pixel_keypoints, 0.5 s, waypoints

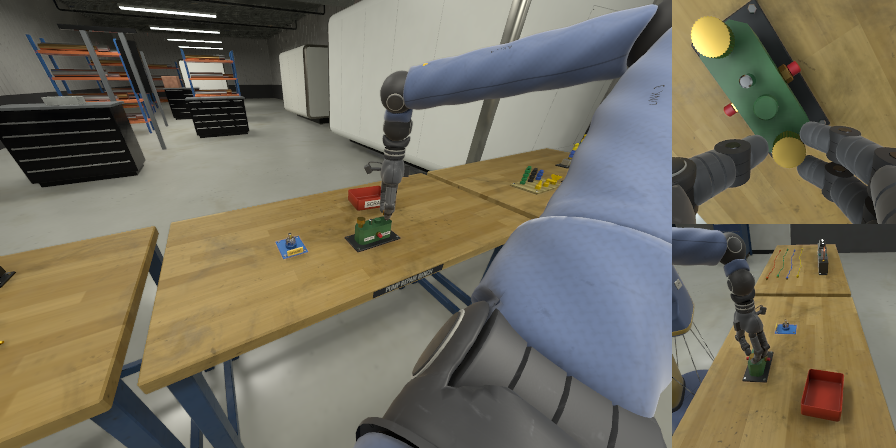R 173 -46 789, 1 85 53, 17 -52 84, 24, tips 0 -24 176, 15 22 178, -15 22 178. Camera 476, 0 -85 -52

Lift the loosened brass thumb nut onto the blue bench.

R554427501551482507550475495t500508498i500492498m500492498
